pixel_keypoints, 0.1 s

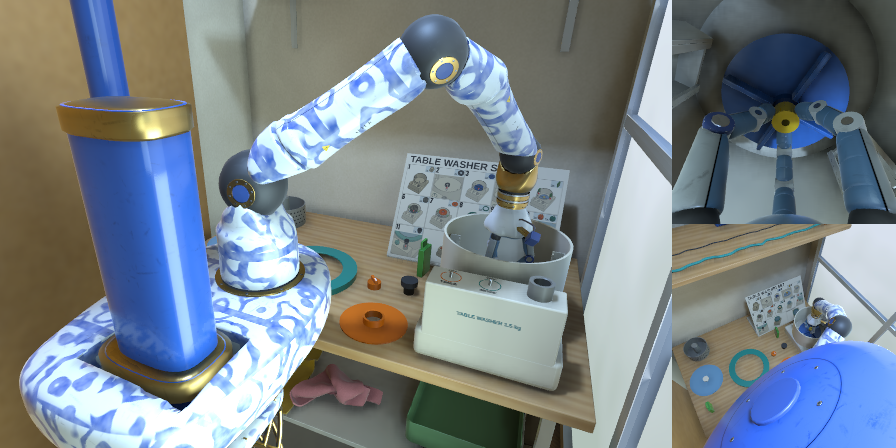R 349 98 920, 0 92 39, -92 -15 35, 23, tips 0 -19 147, 19 11 147, -15 9 147. Base. Camera 569, 0 -92 -39

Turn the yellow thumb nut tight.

R671489500668571498656565501t500511495i486492493m511493494 B500500500
